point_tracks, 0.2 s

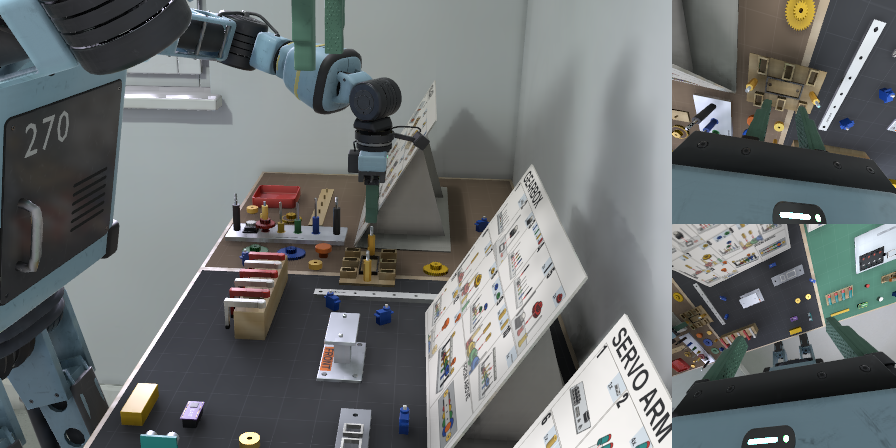R -16 -185 845, 0 94 35, -24 34 -91, 110. L 66 -22 1453, -1 94 35, -10 35 -93, 35. Base. Camera 600, 0 -94 -35
0: (319.0, -71.2, 0.804)
1: (334.1, 41.2, 0.904)
2: (302.7, 58.1, 0.786)
10: (373.0, 147.4, 1.412)
11: (370.2, 216.1, 1.428)
12: (371.9, 206.2, 1.479)
base: (0.000, 0.000, 0.000)

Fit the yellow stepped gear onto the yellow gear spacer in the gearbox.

0: (318.9, -70.8, 0.804)
1: (334.0, 41.5, 0.905)
2: (302.5, 58.5, 0.786)
10: (402.0, 148.0, 1.408)
11: (399.1, 216.9, 1.425)
12: (399.8, 206.9, 1.475)
